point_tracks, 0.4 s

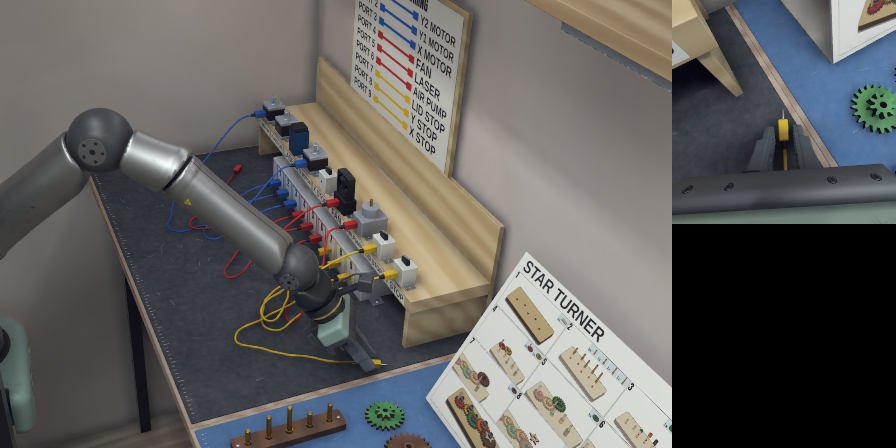R 54 232 1512, 54 72 43, -4 53 -85, 22. Camera 1025, 4 -84 -54
0: (328.8, 310.0, 1.460)
1: (366.5, 349.4, 1.530)
2: (366.4, 365.3, 1.495)

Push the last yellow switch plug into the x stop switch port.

0: (328.9, 309.9, 1.460)
1: (366.5, 353.4, 1.521)
2: (366.4, 361.0, 1.504)
